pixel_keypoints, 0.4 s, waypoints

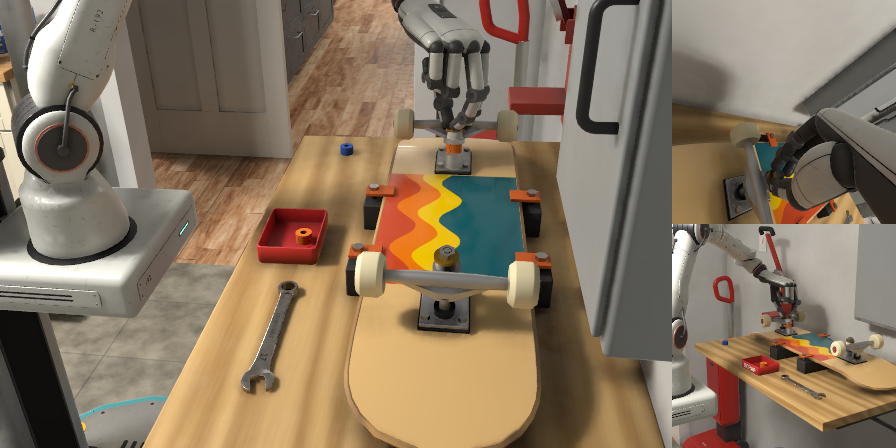R 192 -172 1150, 2 96 26, 59 20 -78, 9, tips 22 50 177, 33 79 178, 9 83 178, -14 57 89, -30 56 80. Base. Camera 573, -4 -87 -50

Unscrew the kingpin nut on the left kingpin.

R616228495610342492623342506t500514495i500496499m500493497r500501493l500502495 B500500500
